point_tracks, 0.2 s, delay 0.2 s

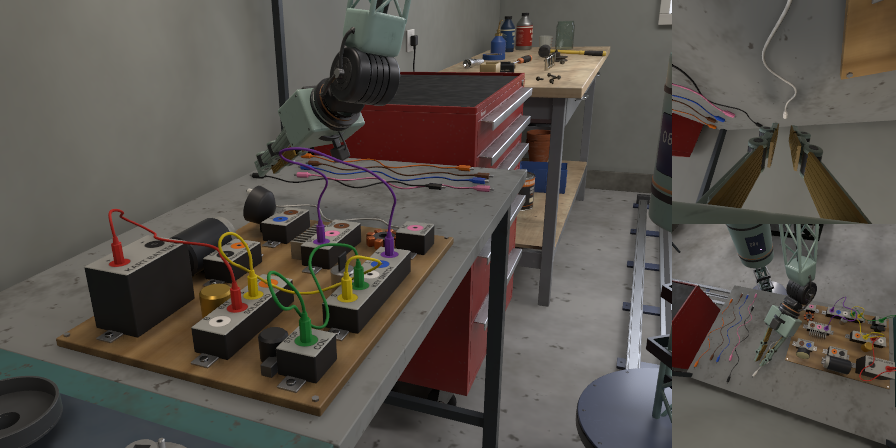R -131 -122 1260, -52 33 79, -77 21 -60, 22. Base. Camera 397, -5 -94 -34
0: (298.4, 136.4, 1.165)
1: (278.7, 160.9, 1.273)
2: (261.2, 164.1, 1.247)
base: (0.000, 0.000, 0.000)

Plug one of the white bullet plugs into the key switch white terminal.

0: (294.9, 145.4, 1.188)
1: (273.9, 167.5, 1.294)
2: (257.4, 171.9, 1.268)
